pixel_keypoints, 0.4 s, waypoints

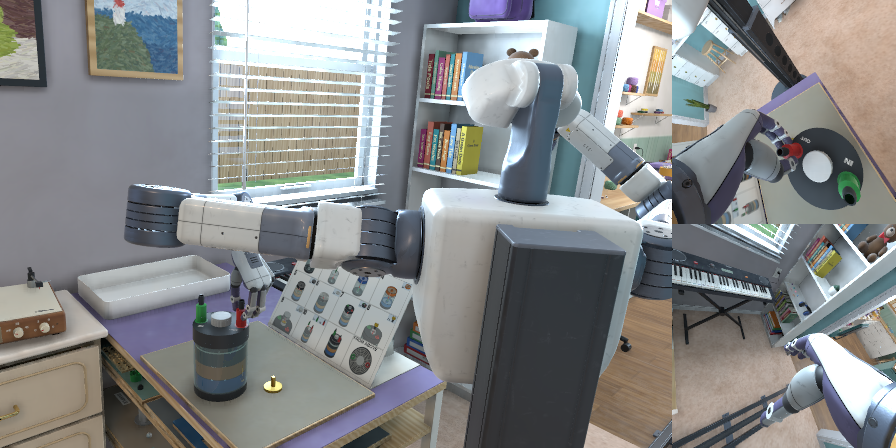R 480 -104 1366, -7 96 26, 4 -25 97, 96, tips 15 -12 123, 21 106 124, 4 106 125, -13 107 122, -28 104 102. L -206 189 1178, -26 87 41, -72 -46 52, 17, tips 19 -31 124, 23 -64 125, 6 -62 125, -9 -41 58, -21 -40 52. Camera 710, 7 -96 -26

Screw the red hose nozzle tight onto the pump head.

R692368500692445500678432500 L410560492404622498407631501t495486496i499509498m500507497r499499499l500498499
